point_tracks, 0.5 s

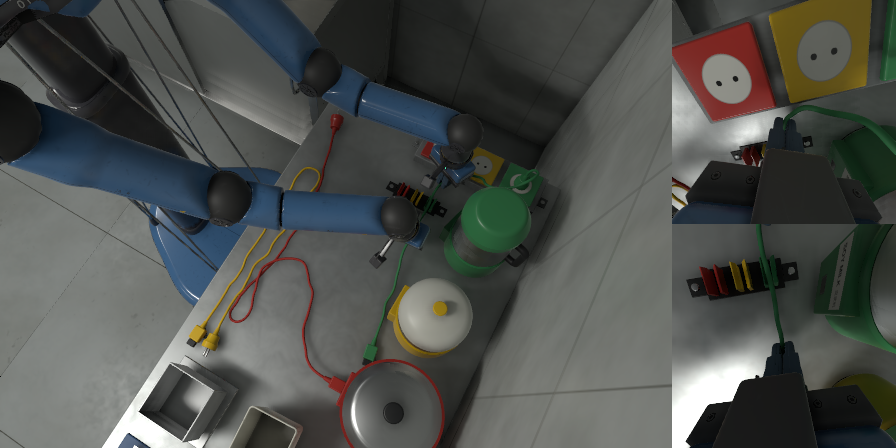R 169 31 1181, 24 20 95, 86 41 -31, 6. L 259 -104 1229, 3 33 94, 57 77 -29, 6. Base. Camera 1174, -4 -33 -94
0: (402.9, 226.5, 1.067)
1: (404.1, 234.3, 1.185)
2: (414.2, 239.0, 1.177)
10: (453.2, 156.4, 1.116)
11: (447.3, 183.4, 1.226)
12: (440.5, 175.4, 1.233)
base: (0.000, 0.000, 0.000)

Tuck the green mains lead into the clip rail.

0: (402.5, 228.9, 1.077)
1: (403.2, 236.5, 1.195)
2: (413.6, 241.4, 1.187)
10: (453.0, 157.6, 1.126)
11: (447.5, 184.2, 1.235)
12: (440.5, 176.0, 1.243)
